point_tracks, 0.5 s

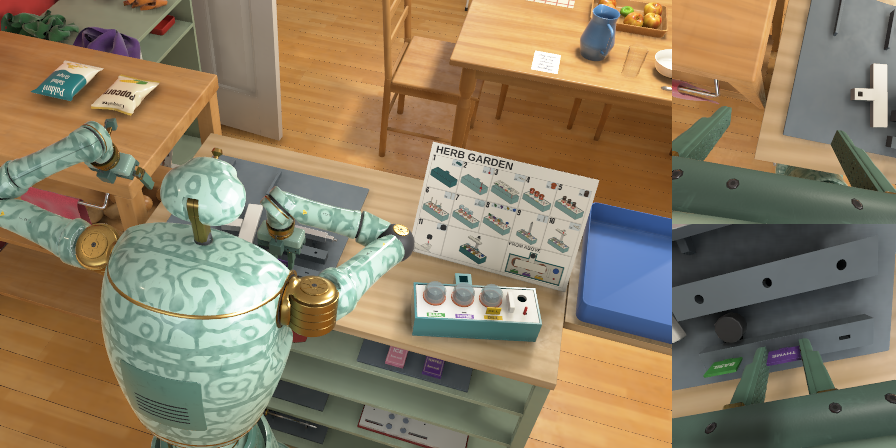R -137 99 1785, -1 69 72, 95 23 -20, 33. L -519 -112 1724, 12 33 93, 95 23 -21, 110. Base. Camera 1391, 2 -70 -72
0: (280.0, 229.5, 1.698)
1: (272.4, 258.8, 1.790)
2: (291.7, 263.7, 1.780)
10: (106.4, 157.7, 1.612)
11: (150.5, 183.6, 1.711)
12: (104.2, 172.5, 1.738)
base: (0.000, 0.000, 0.000)

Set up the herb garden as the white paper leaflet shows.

0: (283.1, 220.1, 1.669)
1: (276.4, 250.8, 1.760)
2: (293.5, 255.0, 1.751)
10: (106.4, 157.7, 1.612)
11: (150.5, 183.6, 1.711)
12: (104.2, 172.5, 1.737)
